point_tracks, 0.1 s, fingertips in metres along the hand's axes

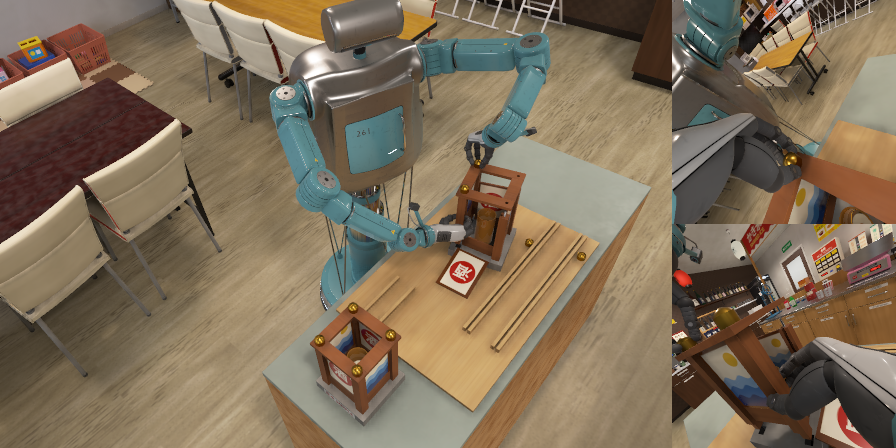R 370 -15 1511, 47 -39 79, 88 29 -38, 18, tips 16 29 124, 21 62 125, 4 63 125. L 418 -180 1493, 8 71 70, 44 60 -66, 13, tips 19 -34 124, 29 -64 126, 6 -62 125. Base. Camera 2101, -10 -68 -73
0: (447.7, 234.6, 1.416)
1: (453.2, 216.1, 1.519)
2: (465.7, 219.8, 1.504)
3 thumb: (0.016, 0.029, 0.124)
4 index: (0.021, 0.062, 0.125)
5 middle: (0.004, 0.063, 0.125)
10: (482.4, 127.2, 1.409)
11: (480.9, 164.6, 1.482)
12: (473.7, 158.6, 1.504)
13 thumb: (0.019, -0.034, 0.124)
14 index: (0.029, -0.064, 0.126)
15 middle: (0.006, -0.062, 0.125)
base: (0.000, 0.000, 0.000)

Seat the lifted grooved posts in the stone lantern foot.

0: (447.7, 234.8, 1.417)
1: (455.6, 217.0, 1.517)
2: (463.2, 219.2, 1.508)
3 thumb: (0.019, 0.050, 0.117)
4 index: (0.020, 0.048, 0.120)
5 middle: (0.004, 0.058, 0.123)
10: (482.1, 127.2, 1.409)
11: (479.5, 163.5, 1.486)
12: (475.2, 160.0, 1.499)
13 thumb: (0.022, -0.068, 0.107)
14 index: (0.023, -0.047, 0.120)
15 middle: (0.005, -0.045, 0.116)
